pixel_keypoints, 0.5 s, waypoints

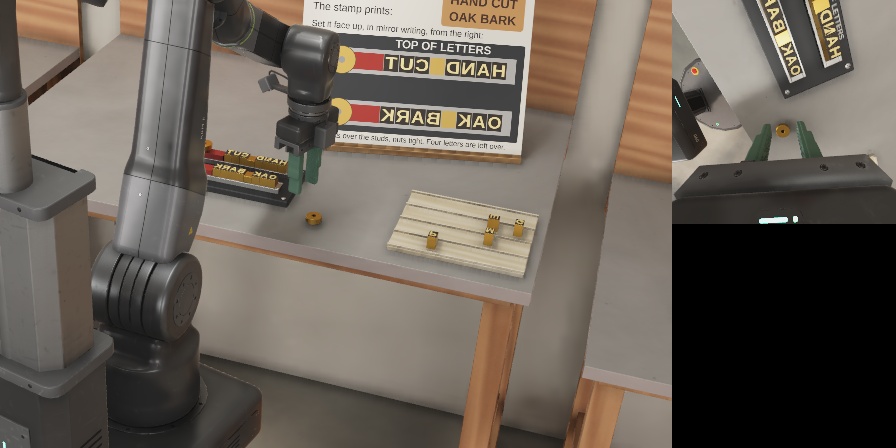R -53 -70 1822, -8 85 52, 56 -39 73, 36. Camera 1800, 7 -85 -52

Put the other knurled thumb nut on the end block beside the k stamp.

R484359497477470494481446498
